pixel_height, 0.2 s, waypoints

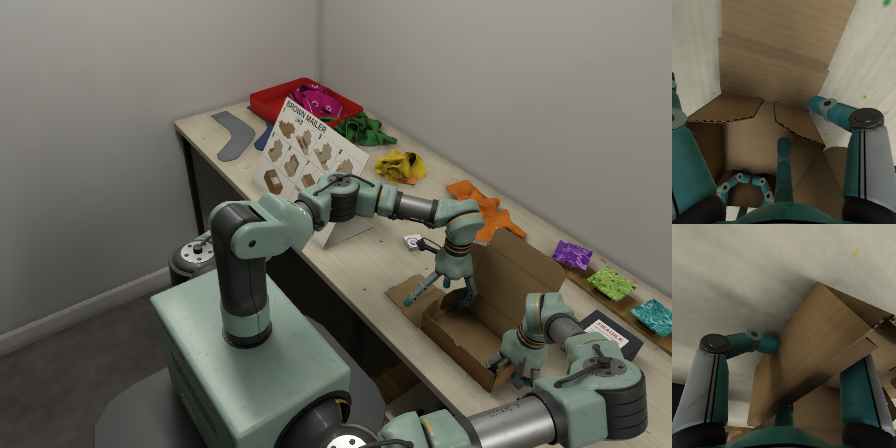R 417 969 676, -2 99 14, -60 -12 79, 11, tips 0 -15 131, 11 8 129, -10 7 129. L 303 926 865, 2 100 -3, 14 2 99, 111, tips 0 39 147, 97 -56 128, -34 -20 147. Base. Camera 984, 2 63 77, 100 -3 0

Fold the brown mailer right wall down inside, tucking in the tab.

R508371015500500500489t500503499i500499500m500499500 L446294058500500500501t500500500i500500500m500501500 B500500500
